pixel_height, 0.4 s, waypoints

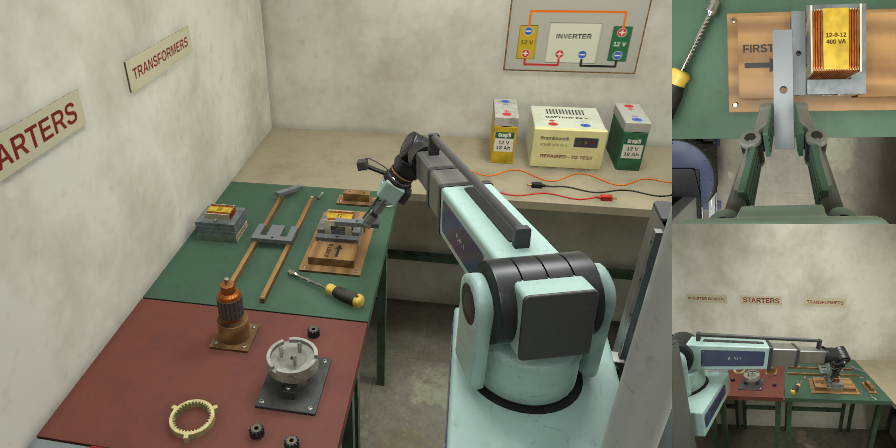R 60 773 1309, -51 85 9, 18 0 98, 18. Base. Camera 890, -2 51 86, 100 3 0

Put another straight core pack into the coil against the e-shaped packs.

R365230073500500502482 B500500500
